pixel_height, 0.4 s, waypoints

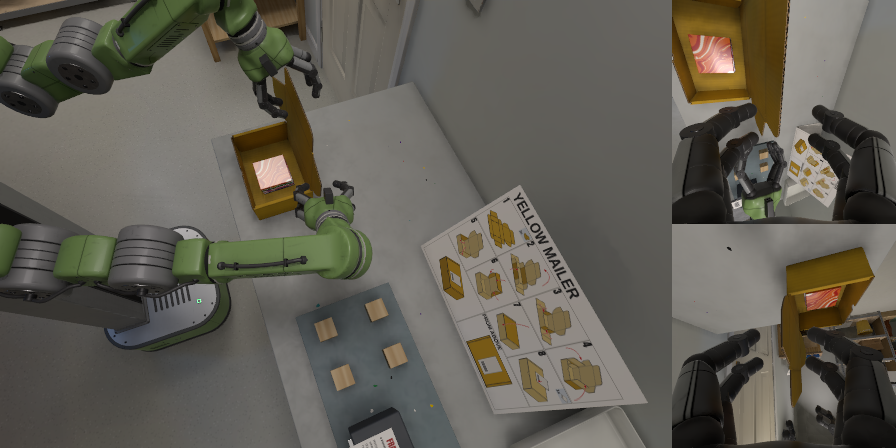R -14 676 342, -14 66 74, -99 -5 -14, 49, tips 18 -33 146, 18 33 147, -18 33 146, -18 -33 147. L -67 551 497, 40 92 2, 85 -38 37, 58, tips 18 37 146, 18 -37 146, -18 -37 147, -18 37 147. Base. Camera 885, 2 93 37, 100 -3 0

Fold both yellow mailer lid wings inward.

R319192210500500500501t500500500i500500500m500500500r500500500 L293094334500500500501t500500500i500500500m500500500r500500500 B500500500
